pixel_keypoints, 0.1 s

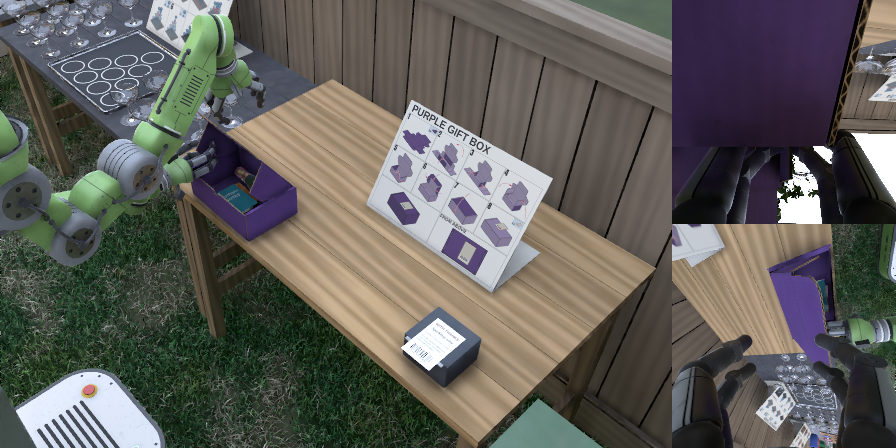R -221 -271 1611, 9 40 91, -88 46 -11, 70, tips 19 -43 147, 18 43 147, -18 43 147, -18 -43 147. L -328 -196 1840, 68 -51 53, -73 -43 52, 0, tips 18 9 146, 18 -3 144, -18 -5 145, -18 7 145. Base. Camera 2033, 0 -72 -69

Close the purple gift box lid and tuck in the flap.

R386267519416297518386331516t500500500i500499500m500499500r500500500 L338419500371385501378391499t500480489i500532476m500531479r500464475 B500500500
